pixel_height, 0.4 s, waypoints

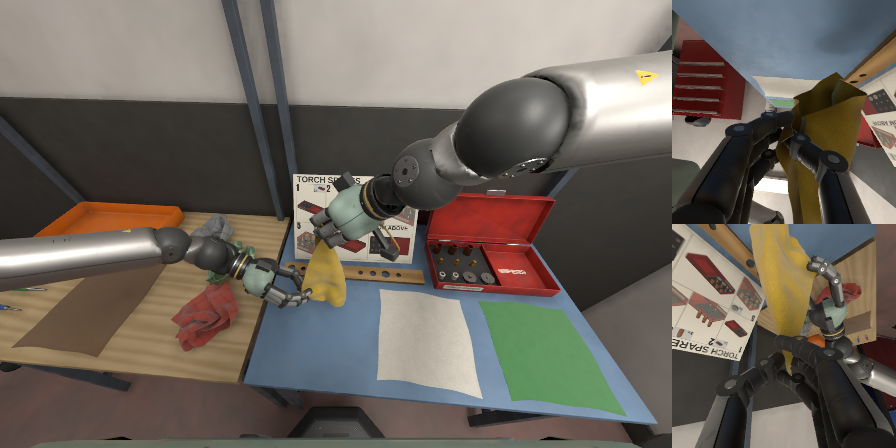R -21 314 306, -52 75 40, -62 -1 -79, 0, tips 0 -8 145, 23 -1 145, 0 9 150, -23 -4 145. L -80 512 266, 86 47 -18, 21 0 98, 0, tips 0 6 146, 23 2 144, 0 -8 149, -23 2 144. Base. Head 0 45. Camera 672, 0 71 70, 100 0 0

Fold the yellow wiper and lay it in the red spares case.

R328228357497512498500t500509495i500500500m500487495r500500500 L299293168502499507500t500488494i500501500m500513495r500501500 B500500500
